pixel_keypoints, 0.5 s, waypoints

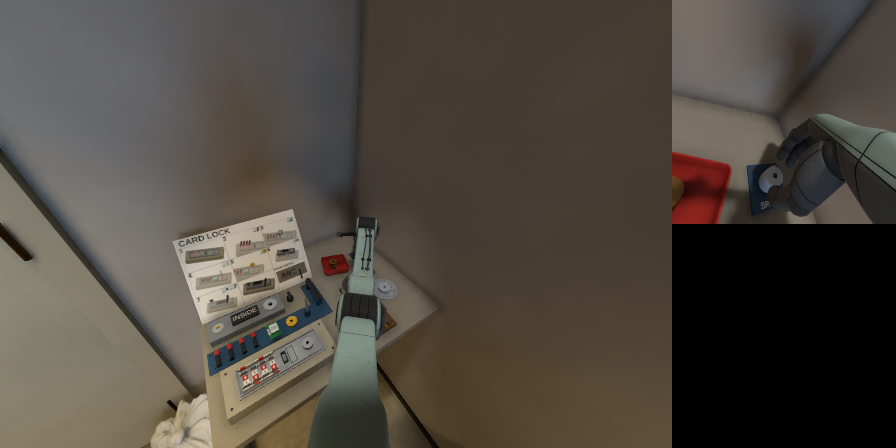R 106 106 1034, 1 77 64, 13 -64 76, 40, tips 19 27 149, 31 86 150, 8 86 150, -13 48 80. Base. Camera 1591, 0 -84 -54

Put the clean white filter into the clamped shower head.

R522509518522547512522530521t500497500i500503500m500503500r500500500 B500500500
